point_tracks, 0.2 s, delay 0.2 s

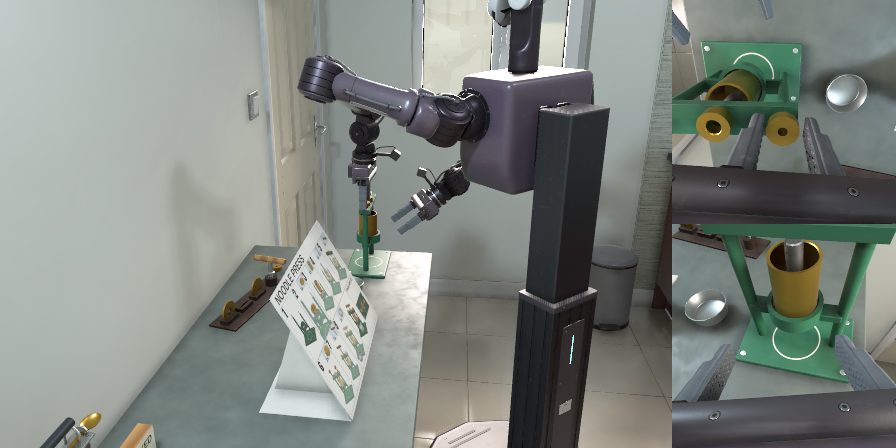R 188 -1 1876, -80 59 13, -10 -35 93, 93. L 83 -61 1795, 2 93 36, -25 36 -90, 36. Base. Camera 809, -3 -93 -36
0: (430.5, 198.8, 1.860)
1: (401.6, 229.3, 1.823)
2: (394.2, 216.3, 1.929)
10: (363.6, 161.4, 1.751)
11: (361.8, 205.1, 1.769)
12: (365.8, 198.7, 1.820)
base: (0.000, 0.000, 0.000)

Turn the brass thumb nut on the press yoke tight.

0: (430.5, 198.9, 1.860)
1: (401.6, 229.3, 1.823)
2: (394.2, 216.3, 1.928)
10: (363.6, 161.7, 1.751)
11: (369.6, 204.8, 1.772)
12: (358.2, 199.6, 1.816)
